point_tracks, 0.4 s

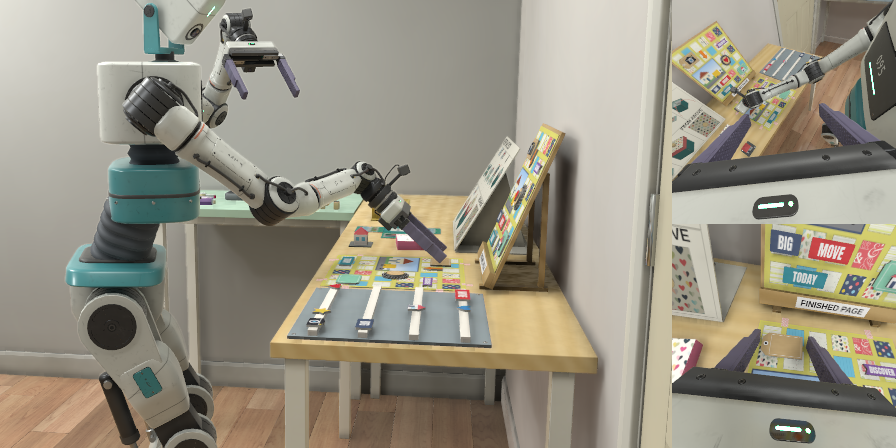R 246 66 1916, 74 68 2, -13 18 -98, 86. L -162 -324 1983, 39 76 -52, -87 11 -49, 128. Base. Camera 1236, 0 -98 -18
0: (401.8, 216.4, 1.913)
1: (439.1, 246.2, 1.967)
2: (438.8, 255.6, 1.864)
10: (252.6, 58.7, 2.045)
11: (241.1, 91.8, 1.947)
12: (295.9, 90.0, 2.019)
base: (0.000, 0.000, 0.000)

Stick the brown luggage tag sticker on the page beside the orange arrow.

0: (401.8, 212.8, 1.911)
1: (439.1, 244.3, 1.947)
2: (438.9, 250.2, 1.881)
10: (252.5, 58.7, 2.045)
11: (241.1, 91.8, 1.947)
12: (295.9, 89.9, 2.019)
